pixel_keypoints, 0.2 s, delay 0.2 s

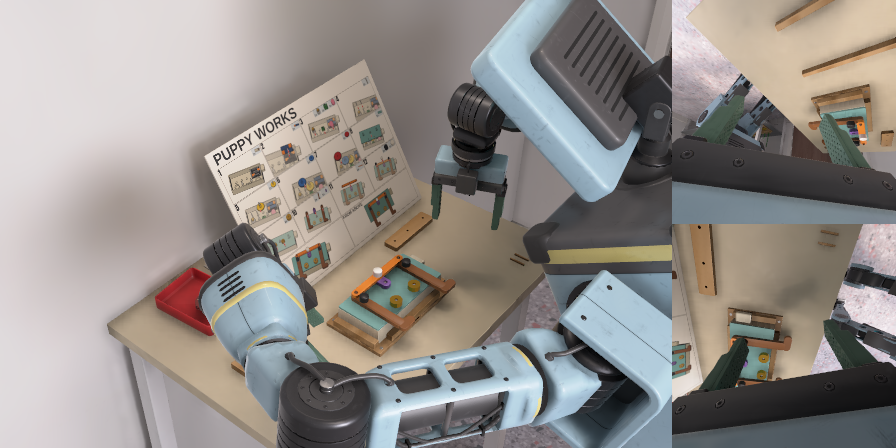R 219 -14 1473, 1 78 63, 95 18 -24, 90. L -25 174 1282, 51 63 59, -15 -61 77, 90. Base. Camera 1068, -1 -78 -63

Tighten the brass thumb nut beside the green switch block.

R638392502601472502665488501 L438604500477636500487716500 B500500500
